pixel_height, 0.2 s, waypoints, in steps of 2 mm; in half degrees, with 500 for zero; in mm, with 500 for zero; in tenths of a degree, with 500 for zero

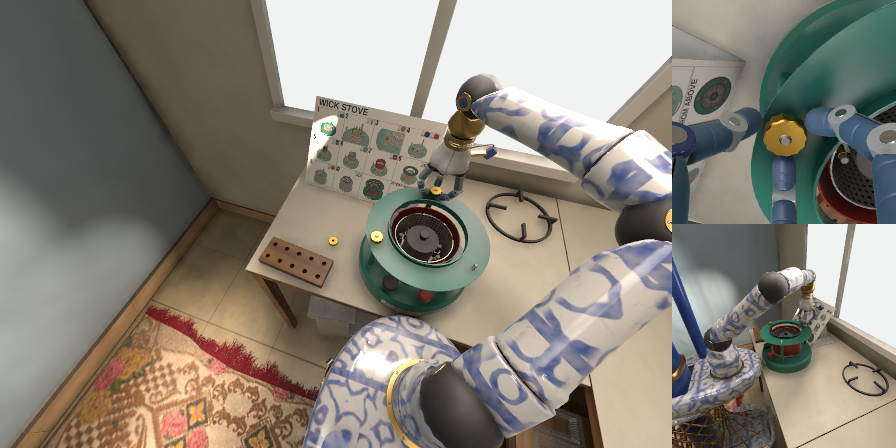R 264 506 452, 1 100 0, -43 1 -90, 35, tips 0 -26 146, 22 13 147, -22 13 147. Base. Camera 1513, 0 83 56, 100 1 0

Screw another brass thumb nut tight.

R435188503500501500499t500501500i499499500m501499500 B500500500
